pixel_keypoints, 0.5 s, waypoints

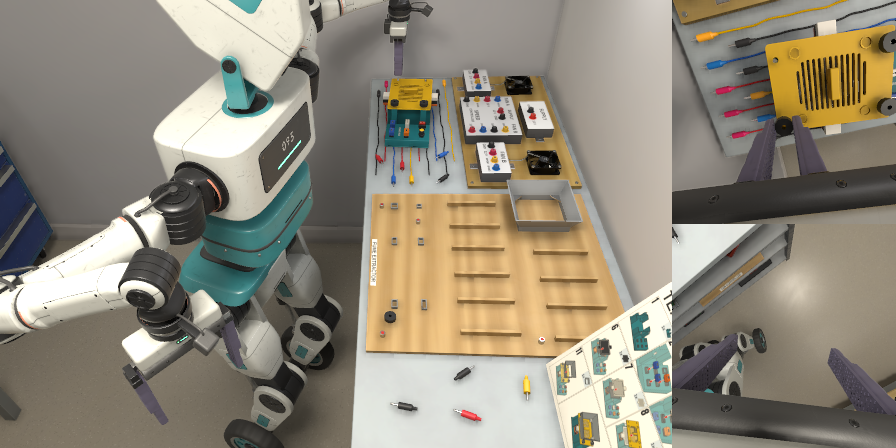R -215 253 860, 6 72 69, -74 50 -45, 128. L 200 -497 1758, 6 72 69, -15 69 -71, 24. Base. Camera 993, -6 -72 -69

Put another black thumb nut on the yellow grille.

R345674500 L562221506561279508562271504 B500500500
